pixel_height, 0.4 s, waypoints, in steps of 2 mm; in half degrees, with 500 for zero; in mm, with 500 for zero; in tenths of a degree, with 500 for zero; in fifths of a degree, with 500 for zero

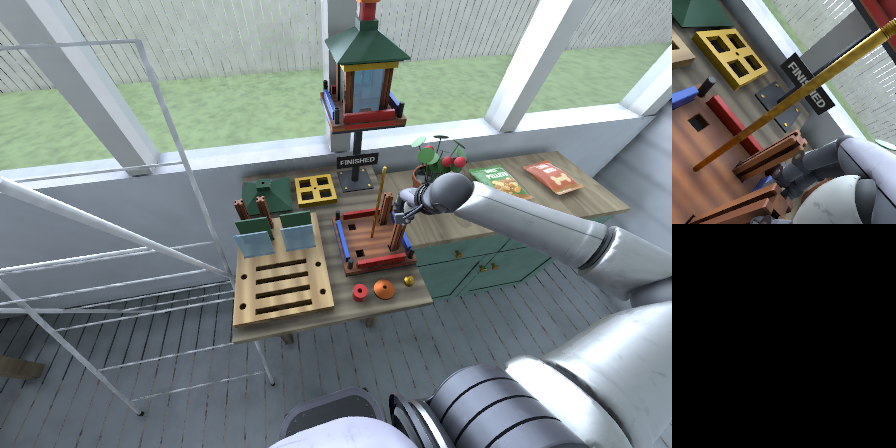R 169 479 408, 0 100 0, -20 0 98, 15, tips 14 25 104, 20 52 105, 5 53 105, -8 37 47. Base. Head -15 51. Camera 1440, 0 78 63, 100 0 0

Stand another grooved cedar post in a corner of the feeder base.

R401218476501503500486t503523491i498486495m499491496r500500500 B500500500
